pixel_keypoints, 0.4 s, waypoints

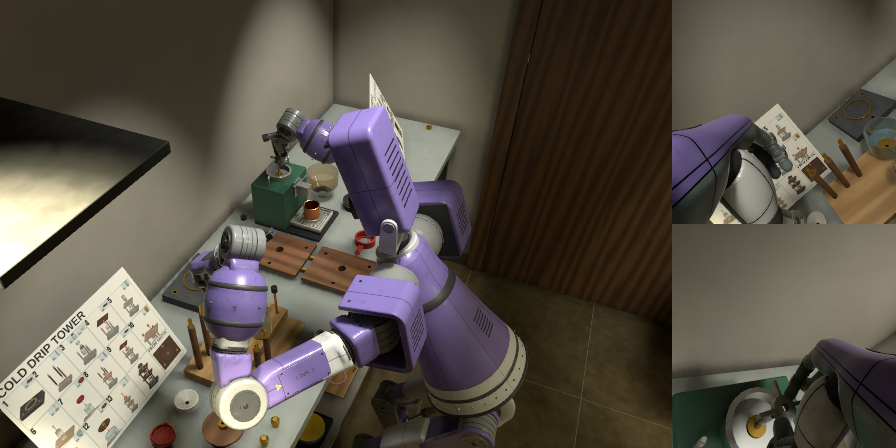R -186 -210 1963, 0 77 64, -36 -59 72, 12, tips 17 28 106, 18 64 108, 7 45 64, -10 42 57. L -256 143 1285, -1 77 64, 85 35 -40, 43, tips 15 -18 124, 24 -75 126, 6 -76 125, -10 -40 66. Base. Camera 1313, 1 -77 -64

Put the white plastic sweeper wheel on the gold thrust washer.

R441360502444410504442404501t500501499i500497499m500500501r500500502 L375536501392604501372589499t500499500i500501500r500500500 B500500500
